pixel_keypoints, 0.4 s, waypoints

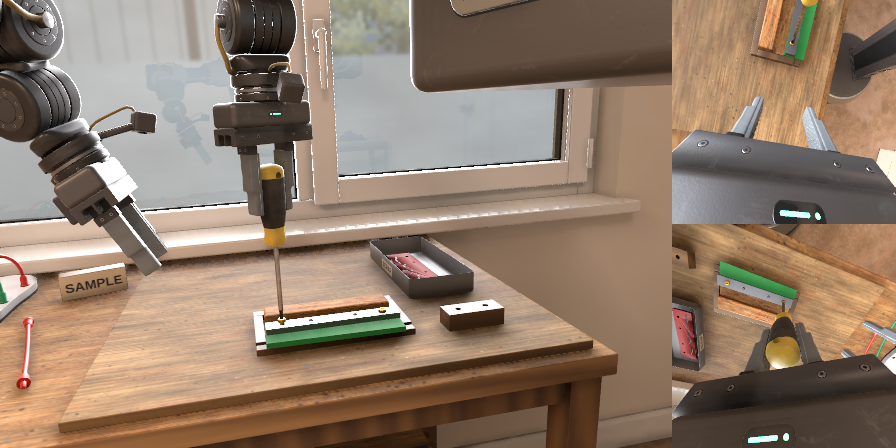R -81 -27 601, 5 97 23, -73 19 -65, 33. L -221 37 583, 51 81 29, 21 21 -95, 56. Camera 1048, -5 -97 -23

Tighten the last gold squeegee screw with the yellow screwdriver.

R429321502445469471428469534 L251420500311558501321532500
